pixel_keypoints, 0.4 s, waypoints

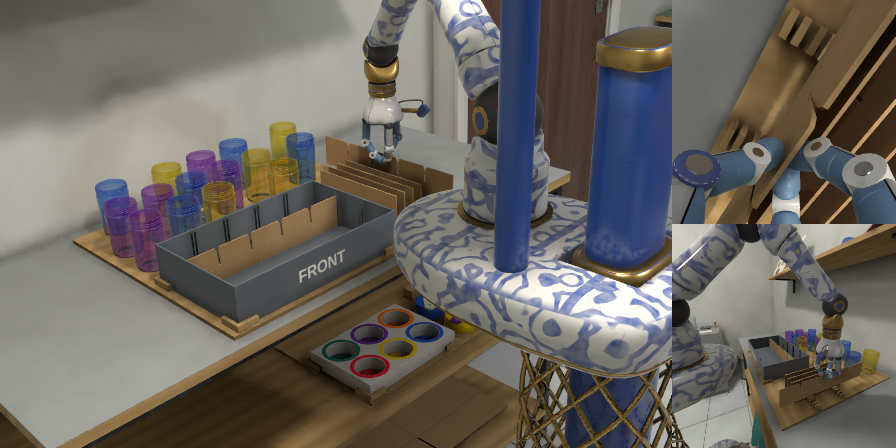R 108 -147 1918, 6 90 44, -72 34 -60, 0, tips 0 -8 146, 5 5 145, -6 5 145. Base. Camera 803, -5 -90 -43

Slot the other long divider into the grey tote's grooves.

R535279465544357468531364463t500520487i478485481m522486482 B500500500
